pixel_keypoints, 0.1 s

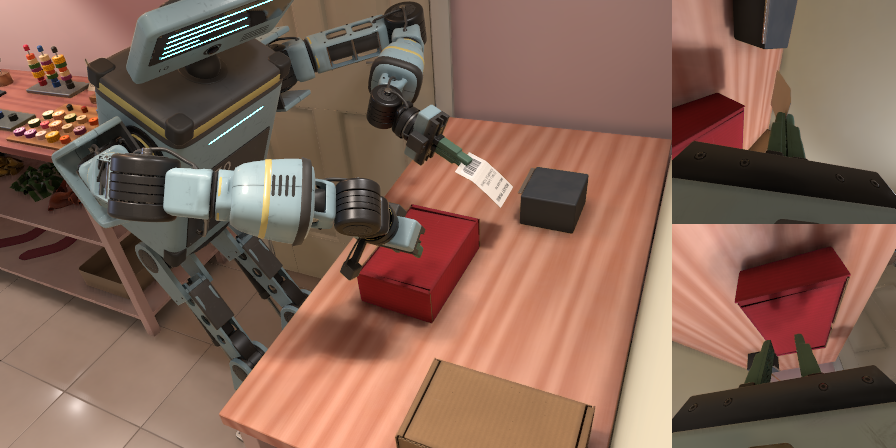R 125 42 1048, 45 32 83, -83 -20 52, 30. L 255 -124 1178, 74 59 -33, 19 -65 -73, 0. Base. Camera 1672, -15 -79 -59

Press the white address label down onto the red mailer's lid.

R543502500582539500557530500 L554380484603424482600435482 B500500500
